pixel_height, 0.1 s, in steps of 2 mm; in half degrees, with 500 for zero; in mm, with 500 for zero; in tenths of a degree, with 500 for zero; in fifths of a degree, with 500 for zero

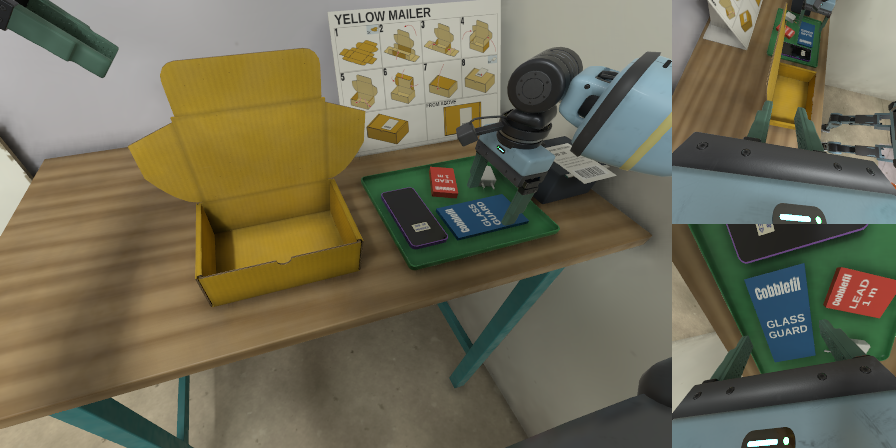R 279 383 433, 0 100 -1, -29 1 96, 94. L -251 120 364, 67 71 20, 29 -1 -96, 32. Base. Head -17 46. Camera 1257, 0 72 69, 100 0 0

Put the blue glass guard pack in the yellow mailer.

R489201432 B500500500 E500500
